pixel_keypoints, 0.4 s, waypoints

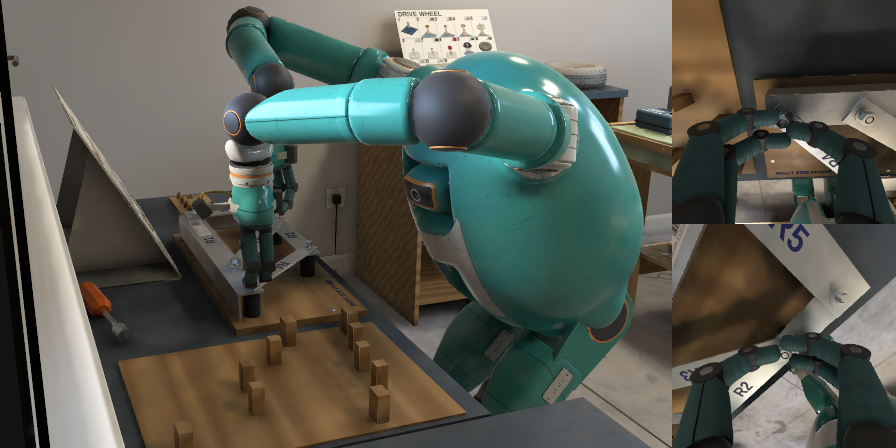R -113 -15 1524, -2 95 30, 41 -26 87, 3, tips 0 -12 129, 12 5 129, -12 12 131. L -117 82 1216, -1 95 31, -28 -30 91, 0, tips 0 11 129, 12 -13 132, -12 0 127. Base. Camera 504, 1 -95 -30

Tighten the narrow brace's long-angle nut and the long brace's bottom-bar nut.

R437388501433487504441485498t500510494i500496497m500489495 L415467496421584494414590498t500491494i500513493m500500500 B500500500
